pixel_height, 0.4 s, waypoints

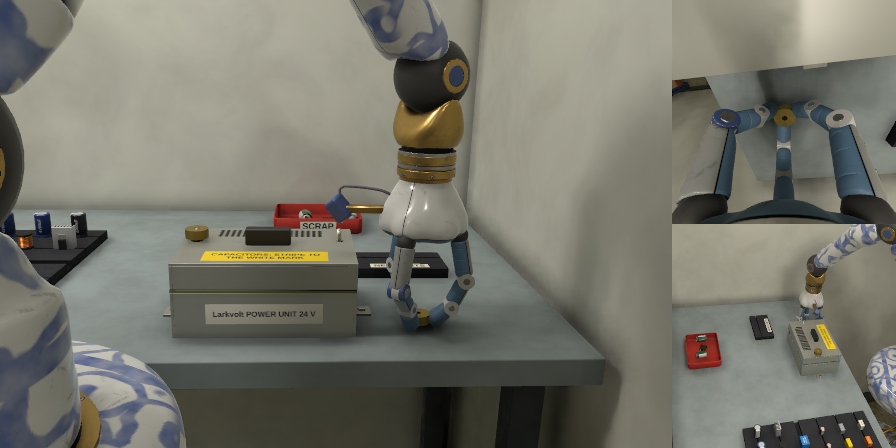R 95 258 585, 1 100 0, 55 0 83, 19, tips 0 -17 146, 16 9 146, -15 9 146. Base. Camera 274, 0 26 96, 100 -2 0

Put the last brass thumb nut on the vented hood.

R417299030500488500485t500512495i483491491m515492492 B500500500
